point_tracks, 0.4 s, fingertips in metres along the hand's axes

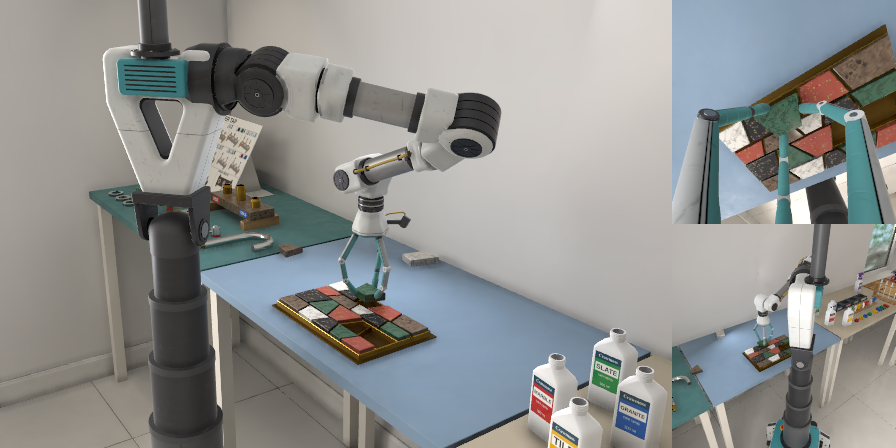R 79 157 1746, -1 95 32, -43 28 -85, 51, tips 0 -31 199, 27 16 199, -29 16 199. Base. Camera 752, 0 -95 -31
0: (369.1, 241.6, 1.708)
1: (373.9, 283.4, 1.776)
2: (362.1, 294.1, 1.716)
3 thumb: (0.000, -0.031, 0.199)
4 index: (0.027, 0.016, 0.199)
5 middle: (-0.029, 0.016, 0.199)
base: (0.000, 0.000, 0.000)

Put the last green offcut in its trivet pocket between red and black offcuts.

0: (369.4, 243.0, 1.708)
1: (372.8, 286.0, 1.770)
2: (363.7, 294.5, 1.722)
3 thumb: (0.000, -0.018, 0.196)
4 index: (0.014, 0.008, 0.196)
5 middle: (-0.012, 0.004, 0.194)
